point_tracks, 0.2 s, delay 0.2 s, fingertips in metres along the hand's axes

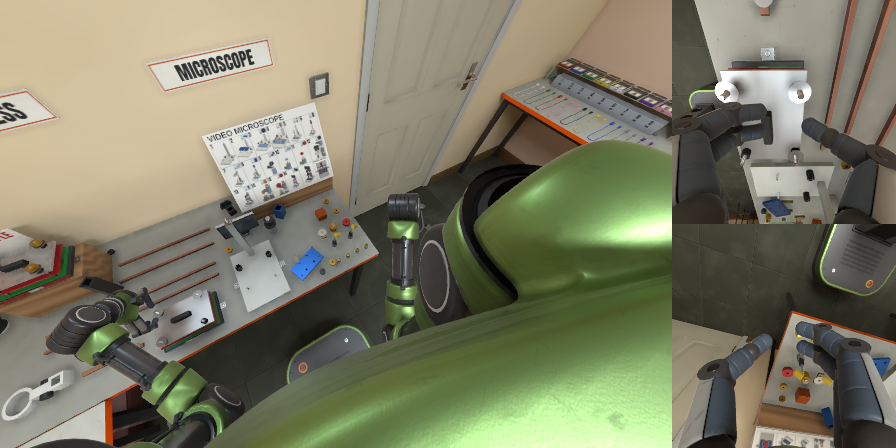R 218 27 795, 0 52 85, -63 66 -41, 26, tips 0 -22 145, 12 21 147, -12 21 146. L -577 285 707, 0 52 86, -39 -79 48, 34, tips 0 26 130, 12 -25 131, -12 -25 131. Base. Camera 879, 0 -52 -85
0: (405.5, 211.6, 0.693)
1: (399.6, 226.4, 0.804)
2: (392.9, 235.2, 0.786)
3 thumb: (0.000, -0.022, 0.145)
4 index: (0.012, 0.021, 0.147)
5 middle: (-0.012, 0.021, 0.146)
10: (121.1, 305.6, 0.604)
11: (152.3, 305.0, 0.720)
12: (152.3, 321.9, 0.694)
13 thumb: (0.000, 0.026, 0.130)
14 index: (0.012, -0.025, 0.131)
15 middle: (-0.012, -0.025, 0.131)
base: (0.000, 0.000, 0.000)

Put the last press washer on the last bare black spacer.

0: (405.4, 211.6, 0.693)
1: (399.6, 226.4, 0.804)
2: (392.9, 235.1, 0.786)
4 index: (0.012, 0.022, 0.146)
5 middle: (-0.012, 0.021, 0.147)
10: (90.8, 338.8, 0.613)
11: (125.3, 333.5, 0.728)
12: (125.9, 350.5, 0.703)
15 middle: (-0.012, -0.025, 0.130)
